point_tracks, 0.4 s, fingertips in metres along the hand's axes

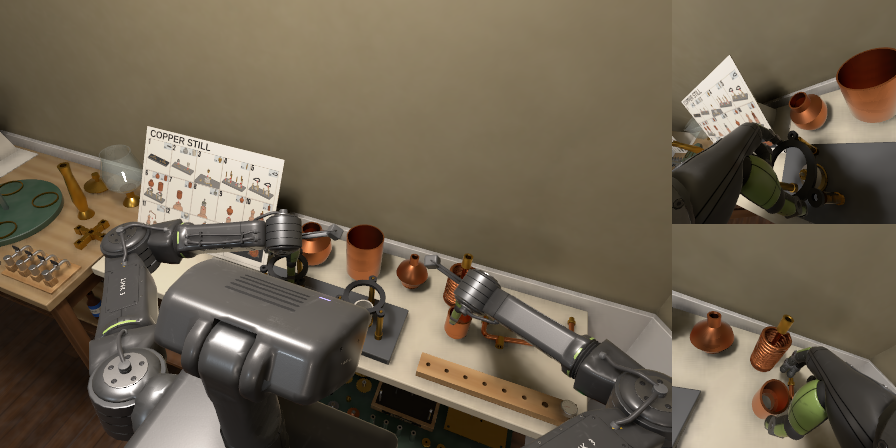R 282 187 1022, -13 66 74, 65 -51 57, 64, tips 14 7 124, 23 87 125, 7 86 125, -10 40 66, -21 39 59. L -109 93 1057, -5 75 66, 18 66 -73, 60, tips 15 3 125, 15 -98 126, 6 -45 63, -10 -42 56, -22 -42 51. Base. Camera 909, 1 -74 -67
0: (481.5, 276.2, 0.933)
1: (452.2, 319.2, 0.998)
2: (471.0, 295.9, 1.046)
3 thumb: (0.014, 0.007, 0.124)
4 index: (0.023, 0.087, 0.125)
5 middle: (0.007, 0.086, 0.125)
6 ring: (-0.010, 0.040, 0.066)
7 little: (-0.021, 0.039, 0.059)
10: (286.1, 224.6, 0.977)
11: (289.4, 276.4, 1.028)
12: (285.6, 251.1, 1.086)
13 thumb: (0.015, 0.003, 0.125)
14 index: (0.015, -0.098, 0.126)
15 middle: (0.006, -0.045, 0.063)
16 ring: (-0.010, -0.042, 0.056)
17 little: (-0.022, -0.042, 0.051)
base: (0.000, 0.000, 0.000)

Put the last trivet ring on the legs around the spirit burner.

0: (481.4, 276.3, 0.933)
1: (452.1, 319.3, 0.998)
2: (470.9, 296.0, 1.046)
3 thumb: (0.015, 0.007, 0.124)
5 middle: (0.007, 0.087, 0.125)
10: (286.5, 227.7, 0.983)
11: (289.3, 276.5, 1.039)
12: (286.3, 256.1, 1.086)
13 thumb: (0.016, -0.019, 0.126)
14 index: (0.016, -0.076, 0.127)
15 middle: (0.006, -0.045, 0.062)
16 ring: (-0.011, -0.042, 0.056)
